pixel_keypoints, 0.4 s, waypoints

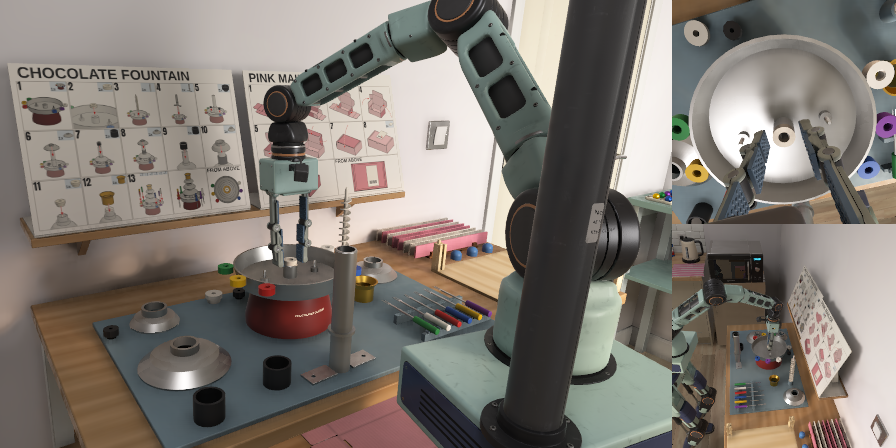R -88 55 1062, 0 97 23, 81 -13 57, 40. Base. Camera 1358, 5 -95 -29

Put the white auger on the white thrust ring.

R456428495441524495469517498
